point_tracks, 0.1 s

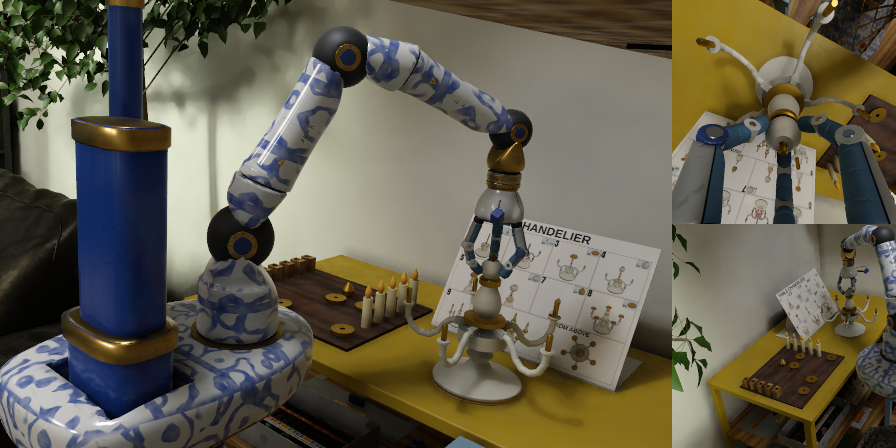R 288 79 1176, -7 96 26, -68 -23 70, 37, tips 0 -28 146, 23 13 146, -22 13 146. Base. Camera 582, 7 -97 -25
0: (499.5, 202.6, 1.145)
1: (504.2, 270.0, 1.156)
2: (478.0, 261.4, 1.196)
3: (0.000, -0.028, 0.146)
4: (0.023, 0.013, 0.146)
5: (-0.022, 0.013, 0.146)
base: (0.000, 0.000, 0.000)

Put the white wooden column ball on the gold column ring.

0: (499.4, 202.4, 1.145)
1: (505.1, 270.2, 1.155)
2: (477.2, 261.0, 1.197)
3: (0.000, -0.030, 0.146)
4: (0.024, 0.014, 0.146)
5: (-0.024, 0.014, 0.146)
